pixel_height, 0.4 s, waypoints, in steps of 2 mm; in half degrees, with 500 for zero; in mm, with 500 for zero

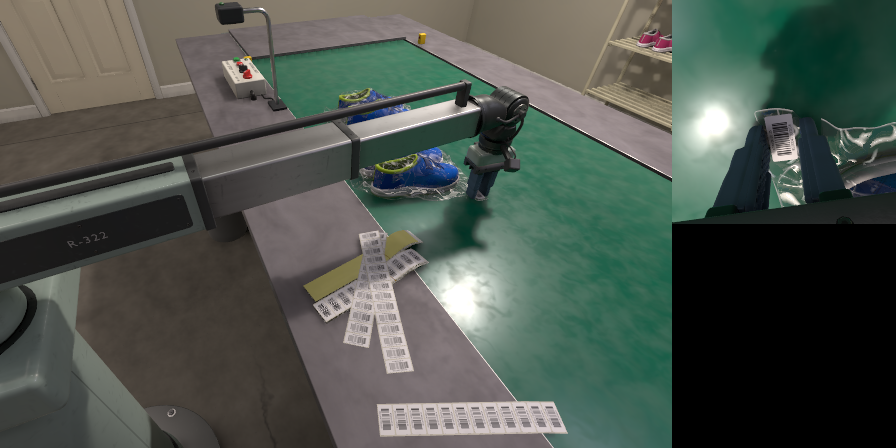R 354 549 730, 0 100 0, -95 0 -31, 26. Camera 1339, 0 67 74, 100 -1 0

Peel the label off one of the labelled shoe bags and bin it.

R476191393500500499494
